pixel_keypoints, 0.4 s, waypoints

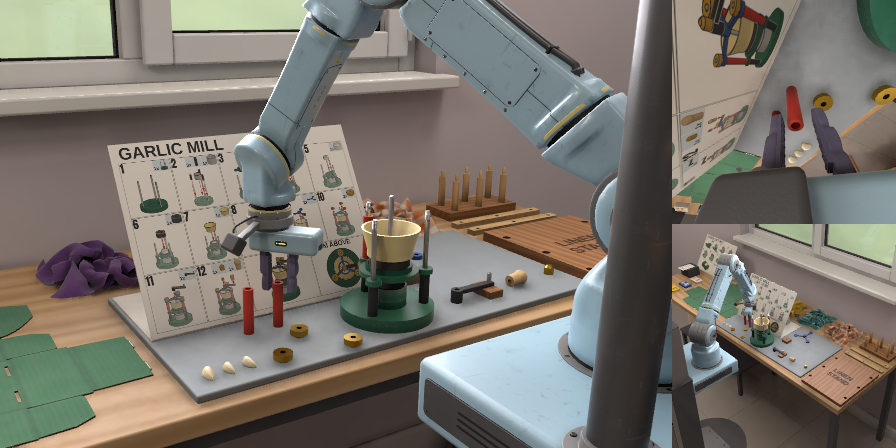R -99 87 1127, -1 96 28, 96 9 -26, 28. Base. Camera 1252, 1 -96 -29

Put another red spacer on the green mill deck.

R435478502422590502451595502 B500500500
